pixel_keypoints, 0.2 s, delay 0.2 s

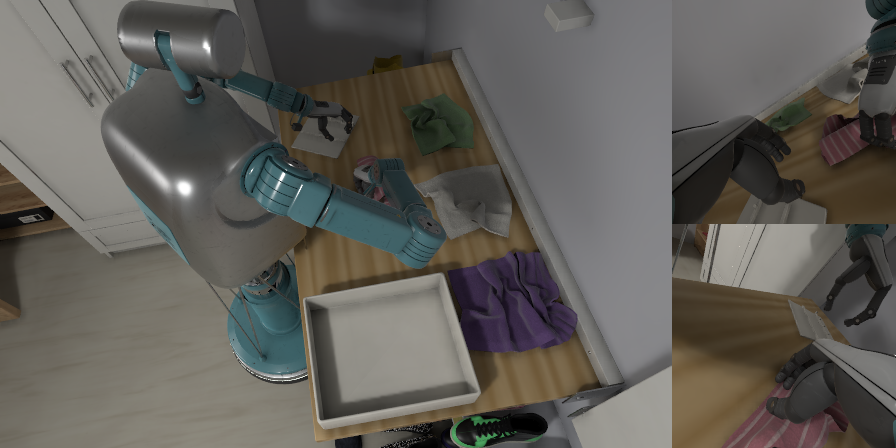R 90 -93 1386, 9 56 82, -48 -70 53, 23, tips 15 28 124, 21 66 125, 4 66 125. L 10 -279 1398, 31 56 76, -89 45 3, 40, tips 15 -19 124, 21 -74 126, 4 -74 126. Base. Camera 1915, -11 -54 -84

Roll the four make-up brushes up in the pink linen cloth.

R528416501530458506527451497t501519494i499488496m500492498 L489319500495369500510358500t500500500i500501500m500500500 B500500500
